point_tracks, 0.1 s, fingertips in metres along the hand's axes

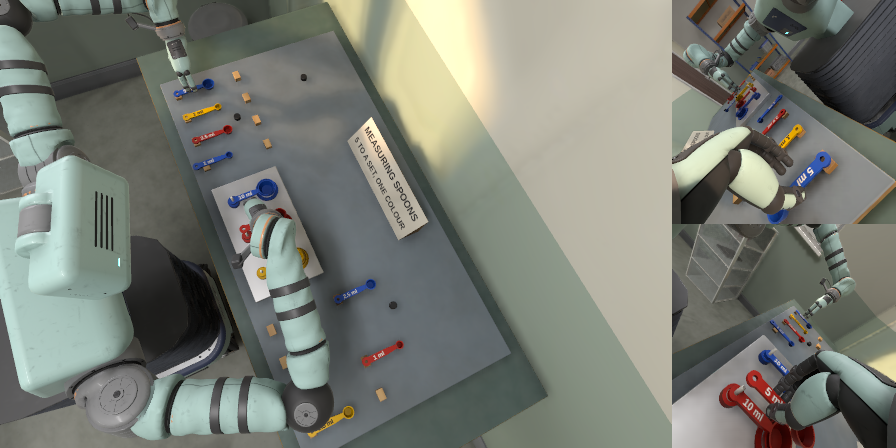R -173 -4 833, -8 29 95, -42 -88 24, 9, tips 12 29 105, 17 50 106, 3 51 105. L -387 -369 972, -8 30 95, -42 -88 24, 25, tips 13 -21 104, 18 -58 105, 3 -58 105. Base. Camera 898, 8 -29 -95
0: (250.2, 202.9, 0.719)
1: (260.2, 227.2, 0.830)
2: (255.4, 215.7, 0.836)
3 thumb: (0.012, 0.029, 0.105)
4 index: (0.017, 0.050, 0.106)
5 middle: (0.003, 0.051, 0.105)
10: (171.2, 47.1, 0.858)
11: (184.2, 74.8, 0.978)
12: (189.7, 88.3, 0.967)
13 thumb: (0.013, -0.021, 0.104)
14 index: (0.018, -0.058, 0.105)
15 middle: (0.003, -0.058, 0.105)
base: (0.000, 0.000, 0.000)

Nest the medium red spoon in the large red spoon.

0: (251.1, 203.7, 0.719)
1: (260.2, 226.1, 0.831)
2: (256.9, 218.3, 0.836)
3 thumb: (0.014, 0.042, 0.100)
4 index: (0.017, 0.041, 0.103)
5 middle: (0.004, 0.047, 0.104)
10: (171.1, 47.5, 0.857)
11: (184.1, 75.2, 0.976)
12: (189.6, 88.6, 0.965)
13 thumb: (0.013, -0.020, 0.104)
15 middle: (0.003, -0.057, 0.105)
base: (0.000, 0.000, -0.001)
